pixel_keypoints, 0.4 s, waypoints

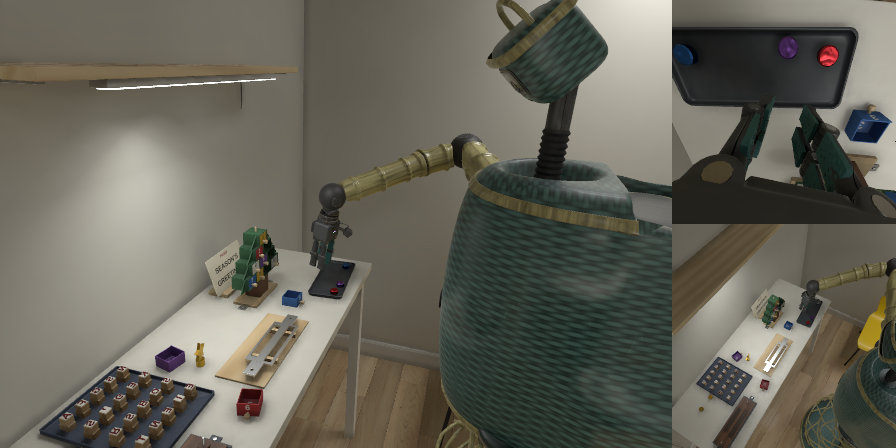R -51 121 1507, -17 90 40, -48 28 -83, 34. Base. Camera 722, 3 -94 -34

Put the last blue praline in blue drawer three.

R517498574512535576503541582 B500500500
